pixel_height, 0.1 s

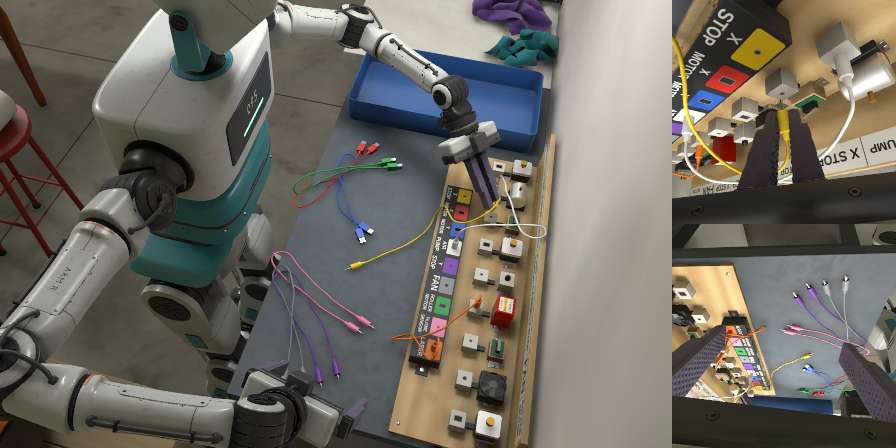R -19 913 365, 26 82 52, -89 0 45, 128. L 351 1047 848, 40 70 -59, 83 1 56, 12. Base. Camera 1124, 0 80 60, 100 -1 0

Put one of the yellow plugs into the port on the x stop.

R319387211 L490201076500500500488 B500500500
